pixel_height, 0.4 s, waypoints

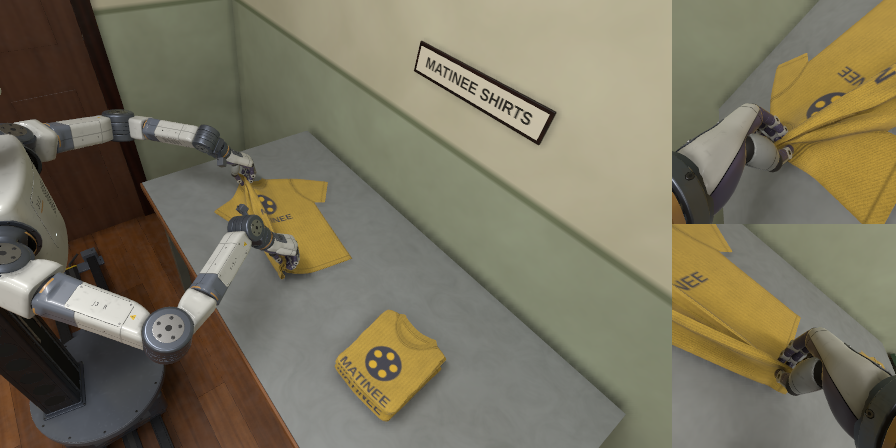R -80 963 787, 0 100 0, 90 0 44, 2, tips 16 40 123, 21 59 125, 4 56 125, -12 54 121, -28 55 109. L -251 962 1139, 0 100 -1, -89 0 -45, 4, tips 17 -40 122, 21 -59 125, 4 -59 124, -13 -56 122, -28 -57 109. Base. Camera 1026, 6 71 70, 100 -8 0

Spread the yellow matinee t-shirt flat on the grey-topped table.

R284251100500500500498t500509497i499495498m500497499r500501500l500501500 L244172101500500500496t500493497i500506498m500502499r500501500l500499500 B500500500
